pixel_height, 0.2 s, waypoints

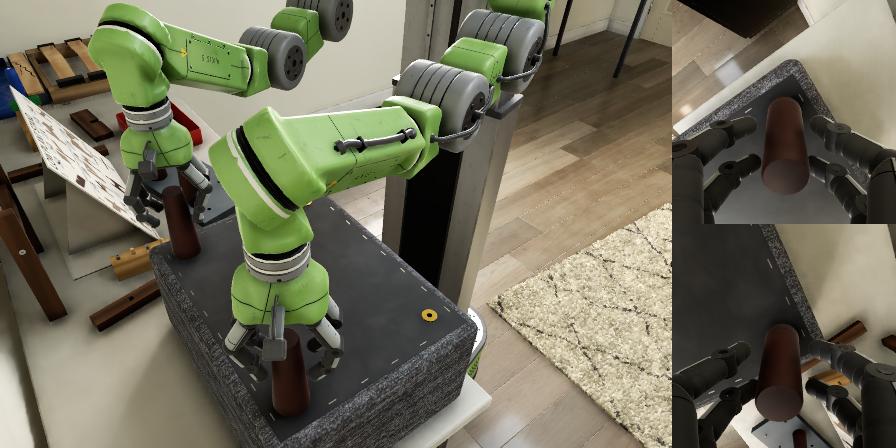R -248 466 599, 0 100 0, -98 0 -18, 47, tips 19 -34 147, 18 29 147, -18 27 146, -18 -28 146. L -54 466 332, 0 100 2, -100 0 0, 42, tips 21 28 146, 18 -30 146, -18 -28 146, -18 26 146. Base. Camera 744, 0 64 77, 100 0 0

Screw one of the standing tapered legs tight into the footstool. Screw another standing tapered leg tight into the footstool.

R171197300500488500499t500503500i500501500m500504501r500497500 L285336308500496500502t498502501i500500501m500498501r500503500 B500500500
